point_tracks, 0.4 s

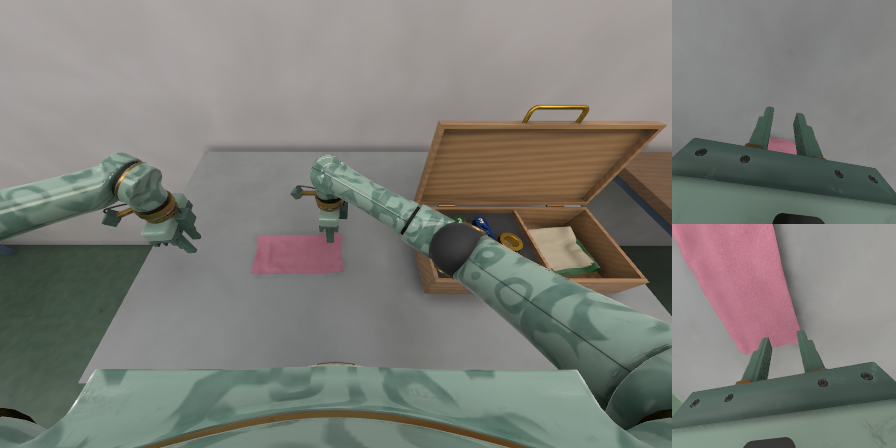R -15 24 642, 0 63 77, 5 -77 63, 36. L -358 45 560, 0 59 81, -8 -81 58, 29. Base. Head 0 54. Camera 591, 0 -58 -81
0: (328.8, 201.8, 0.550)
1: (329.2, 239.4, 0.625)
2: (330.5, 223.8, 0.660)
10: (161.4, 210.9, 0.463)
11: (194.5, 232.9, 0.574)
12: (188.7, 249.7, 0.545)
base: (0.000, 0.000, 0.000)
head: (0.001, 0.950)

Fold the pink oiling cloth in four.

0: (321.3, 200.7, 0.528)
1: (319.4, 239.2, 0.606)
2: (327.0, 220.4, 0.643)
head: (0.000, 0.950)
